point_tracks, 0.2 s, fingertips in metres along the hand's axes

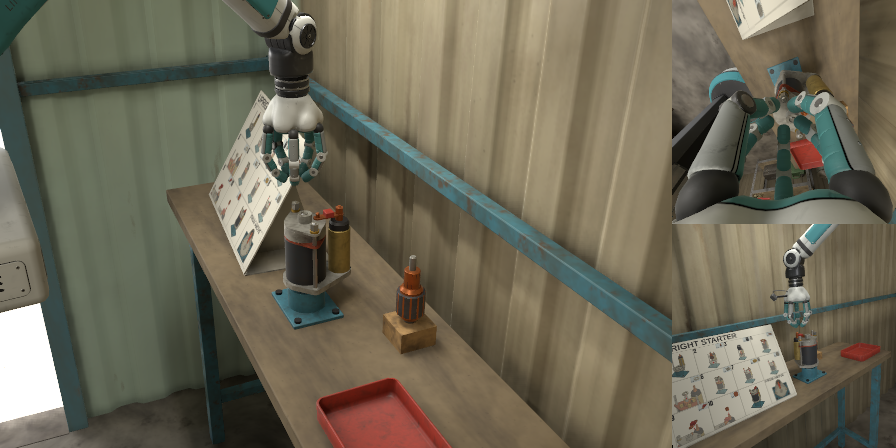R -75 -93 1282, 0 89 45, 63 35 -69, 26, tips 0 -21 147, 20 -7 147, 12 17 146, -13 17 147, -20 -7 146. Camera 757, 0 -89 -45
0: (291.8, 108.4, 1.228)
1: (286.1, 168.4, 1.298)
2: (301.3, 176.0, 1.265)
3 thumb: (0.000, -0.021, 0.147)
4 index: (0.020, -0.007, 0.147)
5 middle: (0.012, 0.017, 0.146)
6 ring: (-0.013, 0.017, 0.147)
7 little: (-0.020, -0.007, 0.146)

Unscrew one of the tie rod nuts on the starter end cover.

0: (292.5, 114.5, 1.230)
1: (289.7, 173.0, 1.304)
2: (298.2, 182.5, 1.265)
3 thumb: (0.000, -0.021, 0.146)
4 index: (0.020, -0.007, 0.146)
5 middle: (0.013, 0.017, 0.146)
6 ring: (-0.013, 0.017, 0.146)
